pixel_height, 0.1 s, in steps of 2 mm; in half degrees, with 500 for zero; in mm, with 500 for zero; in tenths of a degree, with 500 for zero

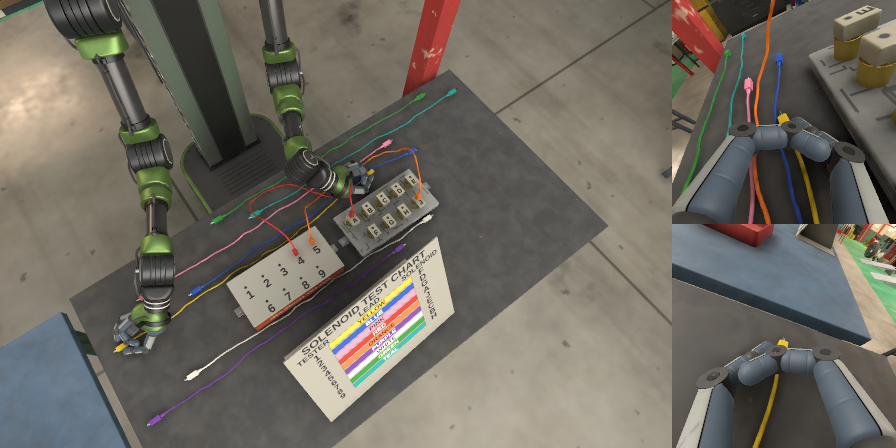R -525 1136 131, -72 47 -51, -68 -39 62, 1, tips 0 -19 145, 12 -21 98, -12 18 146. L 108 1139 626, 71 47 52, 36 39 -85, 0, tips 0 15 146, 12 22 98, -12 -6 142. Base. Camera 1979, 1 93 38, 100 -1 0

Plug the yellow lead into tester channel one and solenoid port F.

R121344419499501500501i500500501m500500500 L367172420t500489496i500500499m500516491 B500500500
